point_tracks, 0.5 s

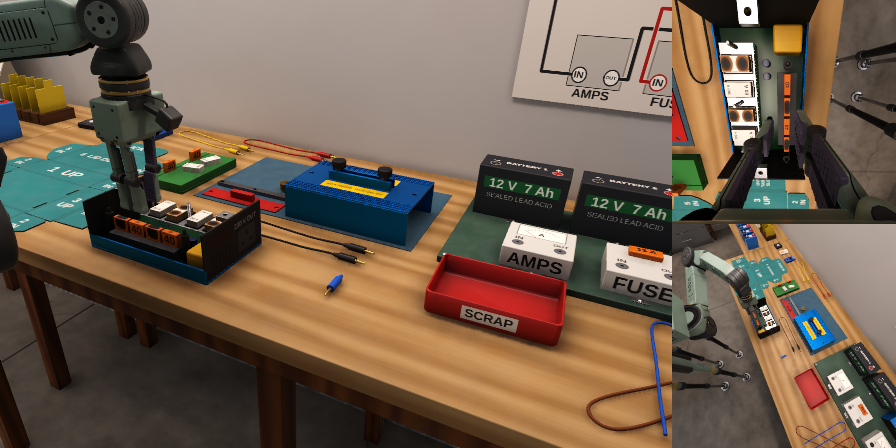R -287 -44 750, -3 89 46, -44 40 -80, 26. Base. Camera 1209, 3 -89 -45
0: (129.1, 114.0, 0.695)
1: (153.6, 188.0, 0.769)
2: (130.3, 199.1, 0.732)
base: (0.000, 0.000, 0.000)

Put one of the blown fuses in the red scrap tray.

0: (128.0, 115.5, 0.693)
1: (152.2, 190.1, 0.766)
2: (128.8, 201.0, 0.729)
